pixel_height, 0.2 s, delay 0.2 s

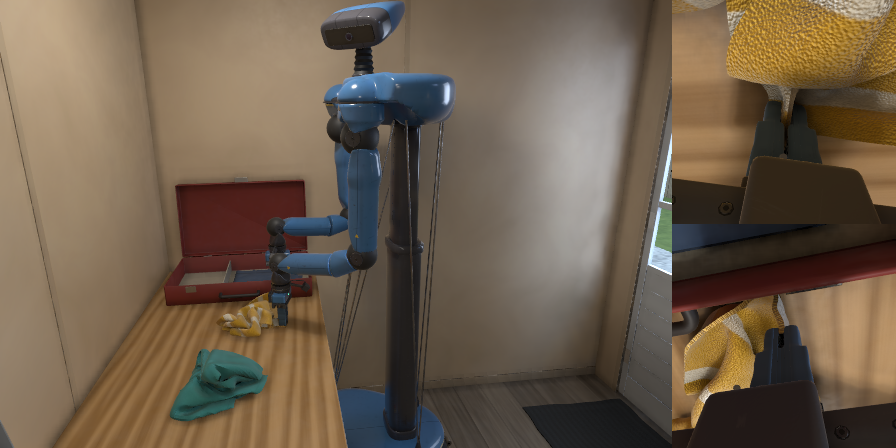R -239 689 1625, 0 100 0, 99 0 12, 3. L -207 770 1444, 0 100 1, 14 -1 99, 7. Base. Camera 785, -1 27 96, 100 2 0

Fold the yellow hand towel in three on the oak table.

R278280096500500500498 L282320015500500500501
